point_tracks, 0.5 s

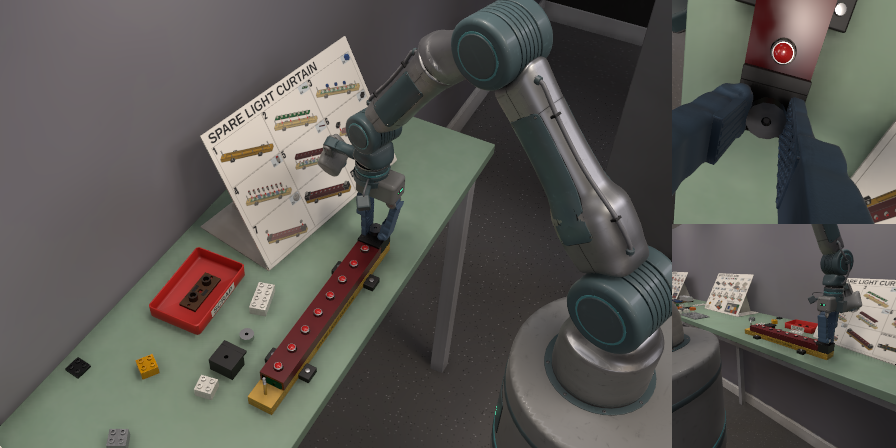R 66 6 1692, 0 70 71, -86 -37 36, 24. Base. Camera 1276, 0 -70 -71
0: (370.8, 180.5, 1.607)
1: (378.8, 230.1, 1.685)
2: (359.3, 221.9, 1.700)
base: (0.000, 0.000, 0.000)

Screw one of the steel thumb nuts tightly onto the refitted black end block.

0: (376.5, 178.6, 1.610)
1: (374.7, 227.3, 1.689)
2: (375.4, 220.0, 1.703)
